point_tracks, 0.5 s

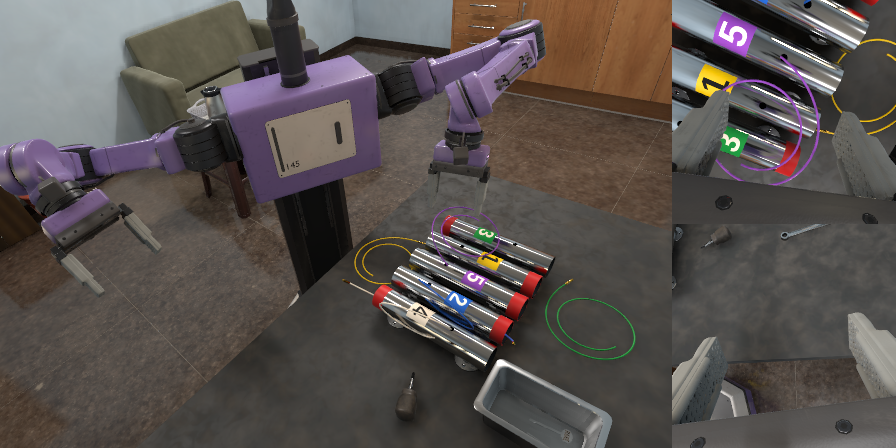R -333 68 649, 66 74 9, -58 59 -56, 94. L 241 -40 828, 2 88 48, -88 -21 43, 81. Base. Camera 737, -13 -75 -65
0: (71.0, 209.1, 0.637)
1: (155.3, 243.4, 0.681)
2: (92.8, 289.9, 0.616)
10: (461.2, 145.8, 0.770)
11: (429.3, 198.5, 0.849)
12: (479.2, 208.1, 0.806)
base: (0.000, 0.000, 0.000)

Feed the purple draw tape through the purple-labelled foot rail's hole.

0: (70.7, 209.6, 0.637)
1: (155.0, 243.9, 0.680)
2: (92.4, 290.4, 0.616)
10: (460.9, 143.7, 0.776)
11: (426.2, 194.4, 0.860)
12: (479.9, 207.2, 0.808)
